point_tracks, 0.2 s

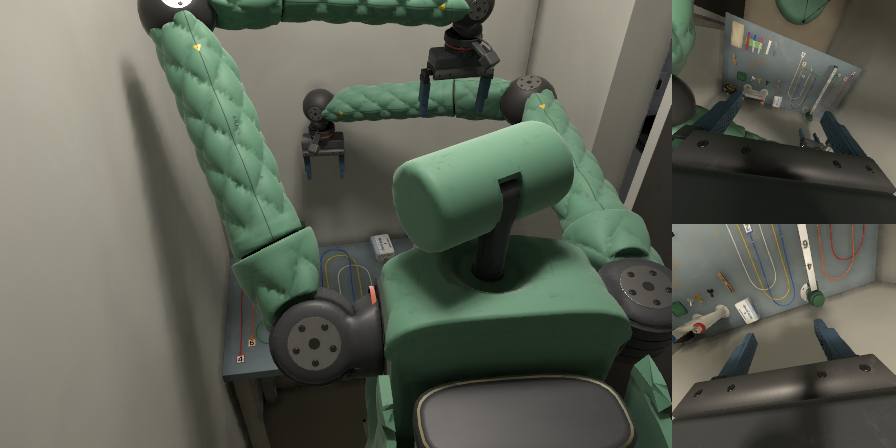R -29 -140 1497, 6 77 64, -100 4 4, 80. L 234 -236 1086, -1 76 65, -98 12 -16, 110. Camera 1188, -6 -77 -64
0: (321.4, 135.4, 1.420)
1: (342.6, 172.0, 1.495)
2: (306.8, 173.7, 1.499)
10: (460.1, 48.9, 1.009)
11: (419.9, 109.4, 1.076)
12: (480.5, 103.7, 1.097)

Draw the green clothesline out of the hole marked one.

0: (316.6, 146.7, 1.410)
1: (336.2, 184.4, 1.480)
2: (304.3, 183.2, 1.493)
10: (465.4, 23.9, 0.984)
11: (432.8, 92.8, 1.046)
12: (493.7, 79.0, 1.065)
